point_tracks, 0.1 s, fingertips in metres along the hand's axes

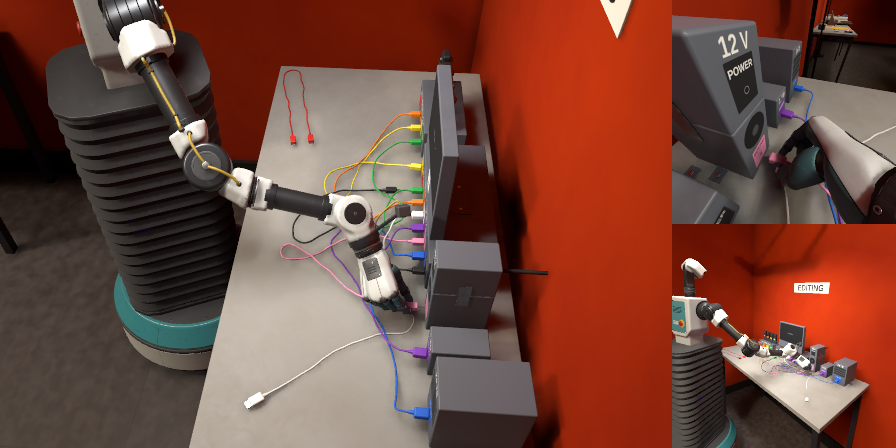R 148 165 1281, 56 59 59, -6 73 -68, 3, tips 17 35 124, 16 60 125, 7 45 62, -10 43 56, -22 42 51. Base. Camera 1089, 0 -68 -73
0: (376.6, 271.3, 1.210)
1: (406.6, 298.3, 1.289)
2: (406.8, 307.3, 1.273)
3 thumb: (0.017, 0.035, 0.124)
4 index: (0.016, 0.060, 0.125)
5 middle: (0.007, 0.045, 0.062)
6 ring: (-0.010, 0.043, 0.056)
7 little: (-0.022, 0.042, 0.051)
base: (0.000, 0.000, 0.000)

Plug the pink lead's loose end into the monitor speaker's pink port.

0: (378.3, 271.5, 1.211)
1: (408.2, 299.0, 1.288)
2: (408.3, 306.9, 1.274)
3 thumb: (0.017, 0.042, 0.122)
4 index: (0.017, 0.053, 0.123)
6 ring: (-0.010, 0.043, 0.057)
